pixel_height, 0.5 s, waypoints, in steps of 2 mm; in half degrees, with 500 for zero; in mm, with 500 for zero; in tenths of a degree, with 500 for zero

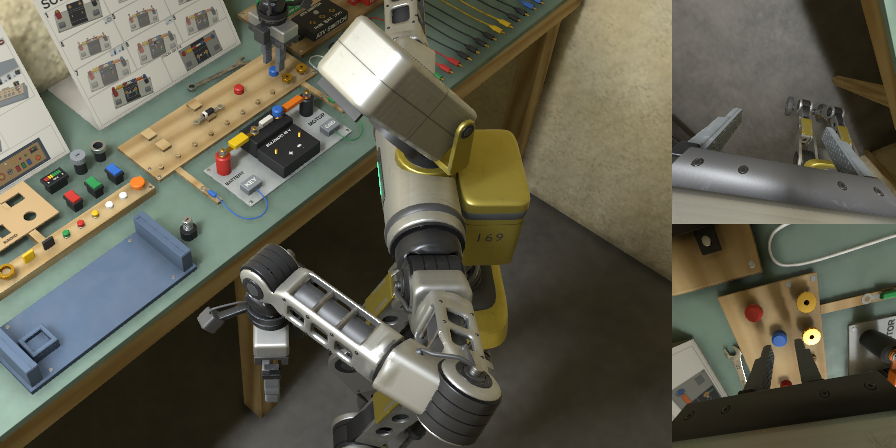R -91 1366 1629, 0 100 -1, 74 -1 -68, 30. L -51 1163 718, 0 100 0, -5 0 100, 110. Base. Camera 2279, 3 76 64, 100 -4 0

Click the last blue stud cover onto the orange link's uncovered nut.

R273059455501500500500 L271358558
